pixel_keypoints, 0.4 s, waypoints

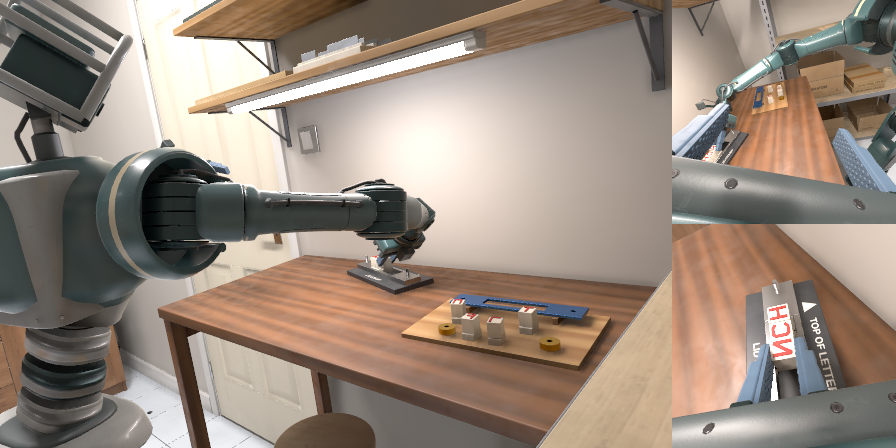R 127 91 1227, -25 53 81, 89 -20 41, 23. L -311 -96 1158, 74 20 -64, -60 62 -50, 110. Base. Camera 1266, -15 -97 -17

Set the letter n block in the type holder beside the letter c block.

R566520500544557503555553499 L344429500 B500500500
